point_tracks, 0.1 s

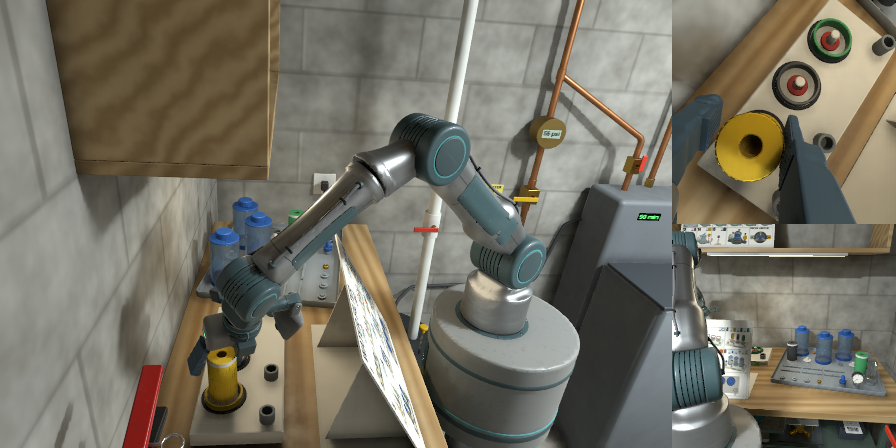R -195 252 871, -25 63 74, 89 -14 43, 63. Base. Camera 720, 7 -90 -42
0: (239.0, 326.3, 0.783)
1: (210.6, 361.3, 0.853)
2: (253.9, 349.7, 0.889)
base: (0.000, 0.000, 0.000)

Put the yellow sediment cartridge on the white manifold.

0: (240.5, 322.1, 0.781)
1: (210.6, 357.8, 0.850)
2: (256.5, 345.7, 0.888)
